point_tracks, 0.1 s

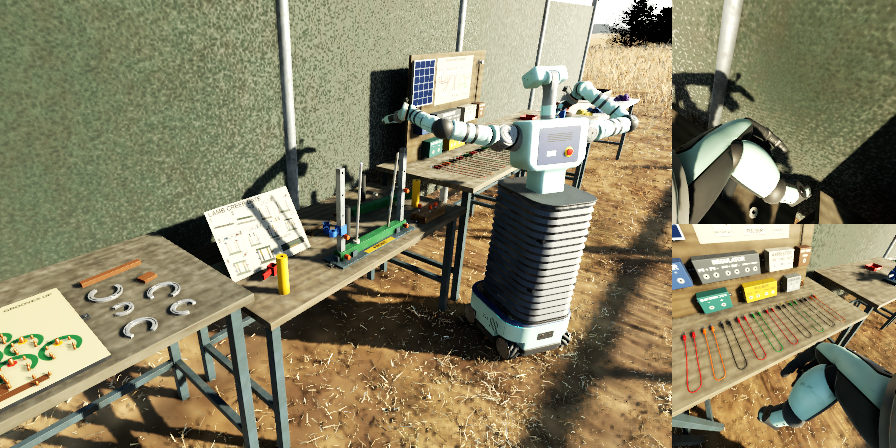R 1225 -603 2347, -58 80 15, 11 -10 99, 30, tips 13 10 105, 13 69 106, 5 36 62. L 294 -559 2267, 17 -1 99, 97 -15 -17, 30, tips 13 -10 105, 13 -69 105, 5 -37 62. Base. Camera 883, -2 -91 -41
0: (565.3, 98.7, 2.330)
1: (553.1, 115.9, 2.323)
2: (549.5, 117.3, 2.372)
3: (0.013, 0.010, 0.105)
4: (0.013, 0.069, 0.106)
5: (0.005, 0.036, 0.062)
10: (387.8, 115.3, 2.149)
11: (393.4, 119.8, 2.263)
12: (384.2, 121.6, 2.271)
13: (0.013, -0.010, 0.105)
14: (0.013, -0.069, 0.105)
15: (0.005, -0.037, 0.062)
base: (0.000, 0.000, 0.000)

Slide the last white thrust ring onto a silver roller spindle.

0: (565.0, 98.6, 2.330)
1: (552.7, 115.9, 2.323)
2: (549.2, 117.2, 2.372)
10: (387.4, 115.5, 2.149)
11: (393.1, 120.0, 2.263)
12: (383.9, 121.9, 2.272)
base: (0.000, -0.005, -0.010)
